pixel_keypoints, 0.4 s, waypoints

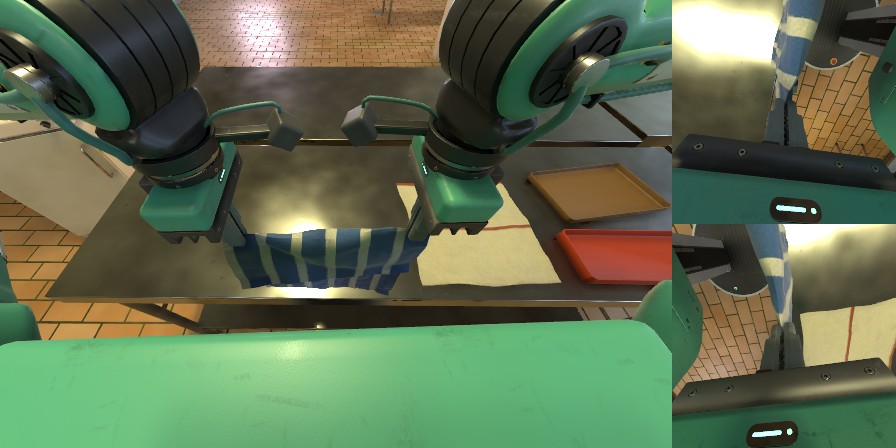R 109 7 311, -1 57 82, -3 -82 56, 3. L -133 14 309, 0 56 83, 3 83 -56, 2. Base. Camera 586, 0 -57 -82

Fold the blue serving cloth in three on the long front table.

R618399501581519496578494505 L353410501398527497401502505 B500500500
